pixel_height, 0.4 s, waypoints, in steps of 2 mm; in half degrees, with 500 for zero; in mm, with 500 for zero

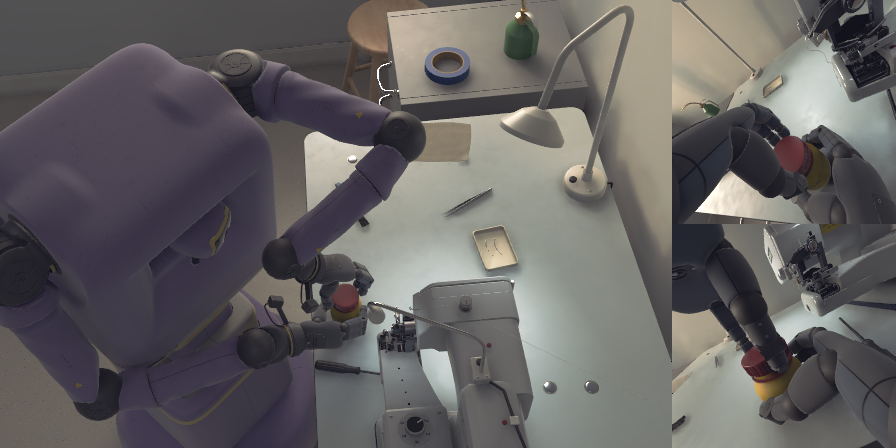R -82 1319 780, 41 39 82, 90 -1 -44, 54, tips 17 5 106, 26 74 106, 7 74 106. L -82 1268 781, 0 100 1, -88 0 -47, 51, tips 17 -7 106, 26 -74 106, 7 -74 106. Camera 2111, -6 80 60, 100 8 0

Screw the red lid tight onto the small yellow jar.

R345308396500500500485t501526497i500480496m500489498 L344293421500500499496t500498500i500502500m500502500
